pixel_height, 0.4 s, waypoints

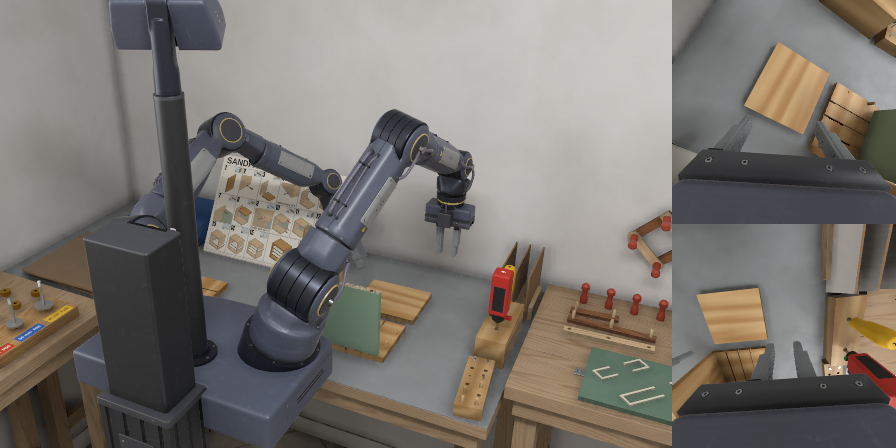R 273 814 1549, 0 100 -1, 89 0 -45, 26. L 66 902 1664, 42 88 -20, -8 -19 -98, 90. Base. Camera 1019, 0 43 90, 100 0 0

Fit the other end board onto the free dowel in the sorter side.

R435283091501500500500 L355272067515540472500 B500500500
